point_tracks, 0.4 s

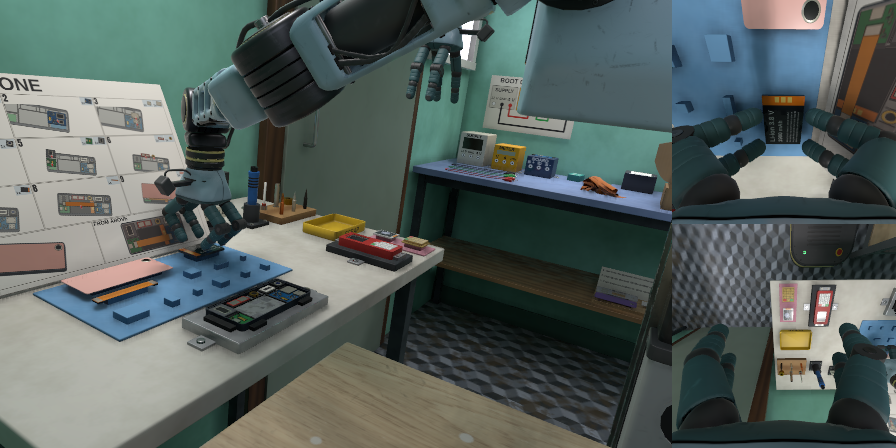R 185 -245 950, -11 96 26, -53 17 -83, 112, tips 19 -66 131, 19 66 131, -19 66 131, -19 -66 131. L -221 38 831, -10 96 26, -84 -22 49, 37, tips 19 27 111, 19 -27 111, -19 -26 111, -19 27 111. Base. Camera 1119, 11 -96 -26
0: (443.2, 25.6, 0.919)
1: (445.0, 94.7, 1.005)
2: (419.3, 91.5, 0.896)
3: (0.019, -0.066, 0.131)
4: (0.019, 0.066, 0.131)
5: (-0.019, 0.066, 0.131)
6: (-0.019, -0.066, 0.131)
10: (203.6, 174.4, 0.799)
11: (188.9, 242.0, 0.845)
12: (213.5, 250.5, 0.817)
13: (0.019, 0.027, 0.111)
14: (0.019, -0.027, 0.111)
15: (-0.019, -0.026, 0.111)
16: (-0.019, 0.027, 0.111)
base: (0.000, 0.000, 0.000)

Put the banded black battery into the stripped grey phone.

0: (443.0, 25.7, 0.919)
1: (444.8, 94.7, 1.006)
2: (419.1, 91.6, 0.896)
10: (203.6, 177.3, 0.800)
11: (188.8, 244.5, 0.845)
12: (213.1, 253.3, 0.817)
13: (0.019, 0.026, 0.111)
14: (0.019, -0.026, 0.112)
15: (-0.019, -0.027, 0.111)
